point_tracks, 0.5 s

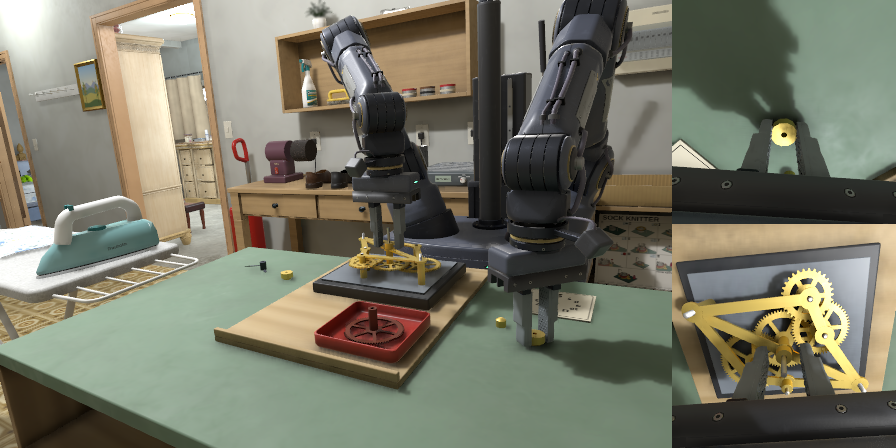R 95 30 837, 8 97 22, -84 -5 53, 30. L 262 144 613, 8 97 22, -97 12 -21, 22. Base. Camera 311, -8 -97 -22
0: (383.9, 173.2, 0.810)
1: (400.6, 240.7, 0.824)
2: (375.3, 238.7, 0.851)
10: (535.8, 244.4, 0.586)
11: (519.7, 334.8, 0.608)
12: (547.9, 329.3, 0.617)
base: (0.000, 0.000, 0.000)

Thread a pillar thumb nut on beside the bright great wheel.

0: (383.1, 159.6, 0.805)
1: (400.0, 227.6, 0.818)
2: (374.5, 226.1, 0.845)
10: (535.3, 233.7, 0.583)
11: (526.6, 323.7, 0.607)
12: (540.1, 320.9, 0.612)
